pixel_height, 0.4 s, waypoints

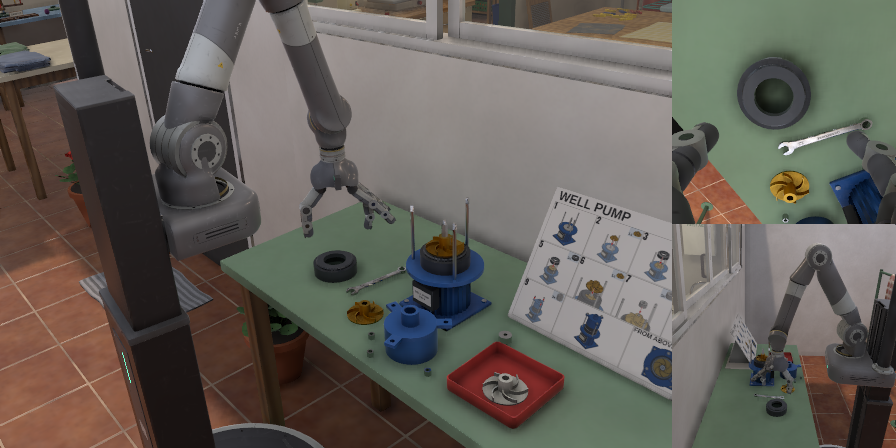R -53 755 1477, 0 100 -1, 99 0 15, 124, tips 0 -75 176, 30 125 157, 0 72 178, -30 124 157. Camera 891, -4 45 89, 100 8 0

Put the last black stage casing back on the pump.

R333245073501495500501t500500500i500500501m500501500r500500500
